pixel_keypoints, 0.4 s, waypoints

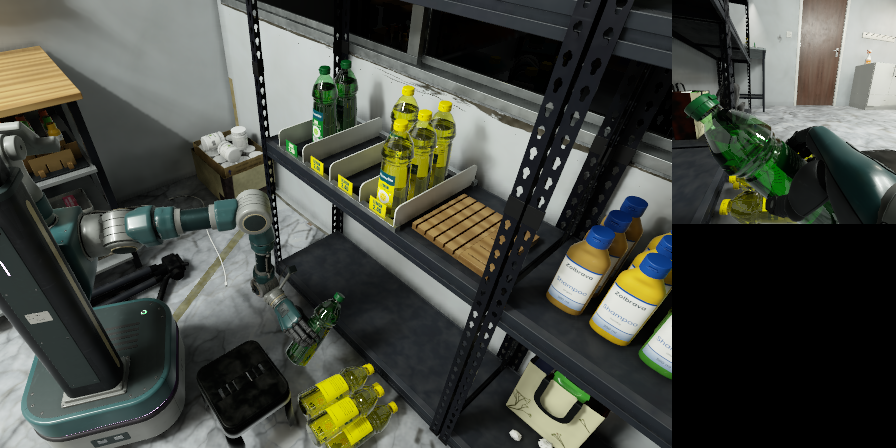R -72 342 1334, 68 65 32, 18 28 -94, 64, tips 14 9 125, 20 87 125, 3 88 126, -13 89 122, -27 88 110. Base. Camera 1360, 1 -77 -64

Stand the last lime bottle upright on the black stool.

R424633456460641449460663460t503539491i500481498m501488498r501495500l500501500 B500500500
